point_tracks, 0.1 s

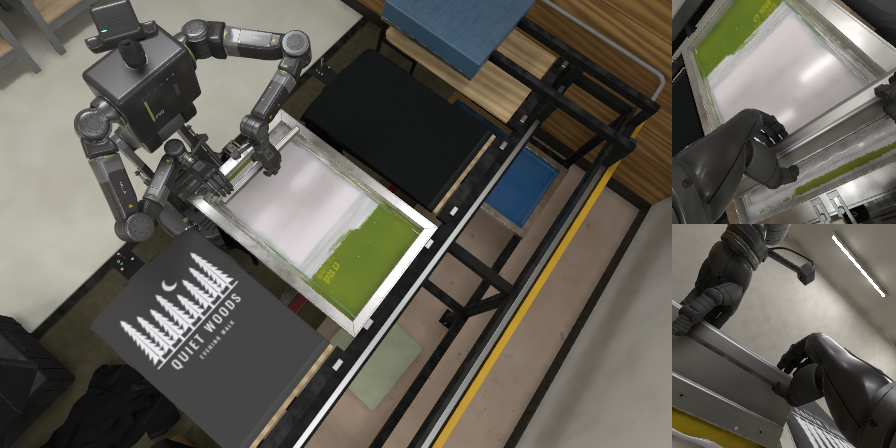R -376 -122 1532, 59 68 43, 53 8 -85, 19, tips 15 30 124, 20 63 125, 4 64 126, -13 63 121, -27 59 109. L -274 -212 1599, -40 6 92, -69 -68 -25, 44, tips 15 -17 124, 21 -76 125, 4 -76 125, -13 -77 122, -28 -79 110. Base. Camera 1568, 9 -32 -94
0: (202.1, 162.5, 1.480)
1: (225.2, 187.9, 1.549)
2: (228.8, 188.0, 1.516)
3: (0.015, 0.030, 0.124)
4: (0.020, 0.063, 0.125)
5: (0.004, 0.064, 0.126)
6: (-0.013, 0.063, 0.121)
7: (-0.027, 0.059, 0.109)
10: (268.1, 158.3, 1.489)
11: (253.1, 158.4, 1.590)
12: (266.0, 171.0, 1.607)
13: (0.015, -0.017, 0.124)
14: (0.021, -0.076, 0.125)
15: (0.004, -0.076, 0.125)
16: (-0.013, -0.077, 0.122)
17: (-0.028, -0.079, 0.110)
base: (0.000, 0.000, 0.000)

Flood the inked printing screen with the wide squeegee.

0: (202.3, 162.6, 1.481)
1: (226.0, 188.1, 1.543)
2: (228.2, 188.2, 1.523)
3: (0.018, 0.064, 0.109)
4: (0.020, 0.044, 0.118)
5: (0.005, 0.053, 0.121)
6: (-0.013, 0.060, 0.120)
7: (-0.027, 0.060, 0.109)
10: (265.6, 161.4, 1.530)
11: (251.8, 162.1, 1.632)
12: (263.0, 173.0, 1.647)
13: (0.015, -0.021, 0.124)
14: (0.021, -0.072, 0.125)
15: (0.004, -0.072, 0.125)
16: (-0.013, -0.072, 0.122)
17: (-0.027, -0.075, 0.110)
